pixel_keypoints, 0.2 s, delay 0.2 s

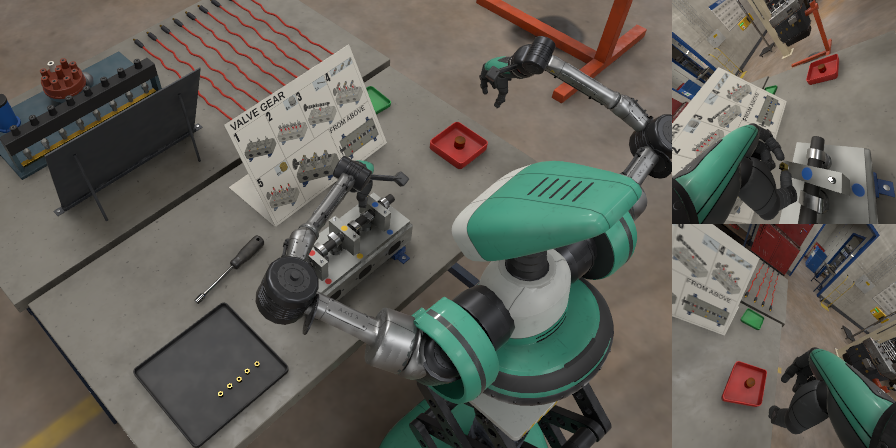R 384 -315 1682, 2 61 79, -43 -71 55, 23, tips 15 21 125, 15 73 125, 6 44 74, -10 40 66, -21 39 59. L 67 -65 1619, 3 61 79, -13 78 -61, 7, tips 18 -31 106, 18 -63 108, 7 -43 74, -10 -41 65, -22 -40 59. Base. Camera 1404, -2 -61 -80

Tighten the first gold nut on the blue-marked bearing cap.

R662250500657315501650302499t500500500i500500500m500500500r500500500l501500500 L527407499531466500522453500i500500499m500500500r500501501l500501501 B500500500
